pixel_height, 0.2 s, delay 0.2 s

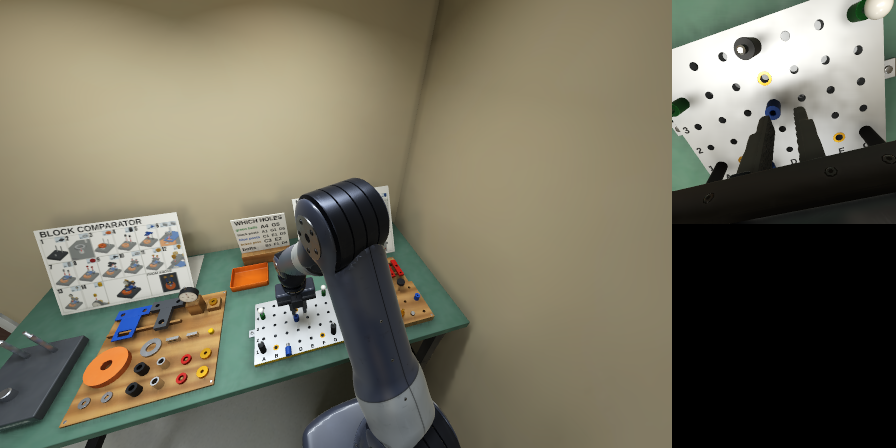R -118 656 398, 0 100 0, 97 0 26, 23. Base. Camera 706, 0 61 79, 100 0 0

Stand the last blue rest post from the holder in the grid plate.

R324300077500500500500 B500500500
